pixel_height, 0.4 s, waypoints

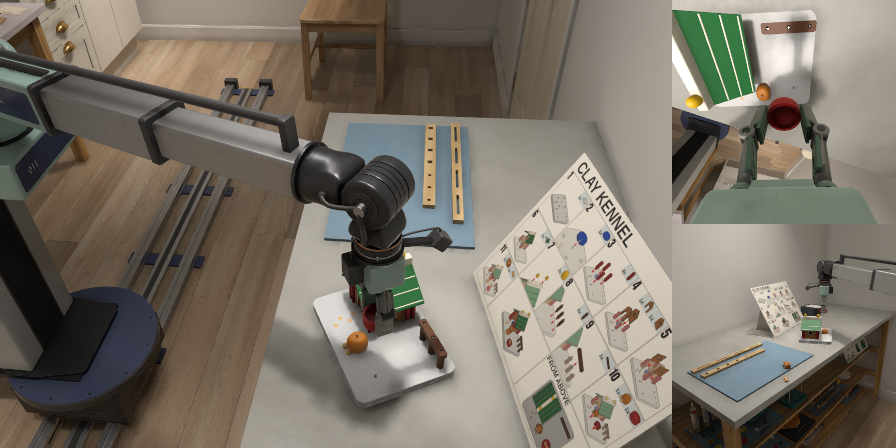R 34 683 578, 0 100 0, 35 0 -94, 41. Camera 826, -3 66 75, 100 4 0

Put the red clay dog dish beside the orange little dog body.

R375359061500500500494
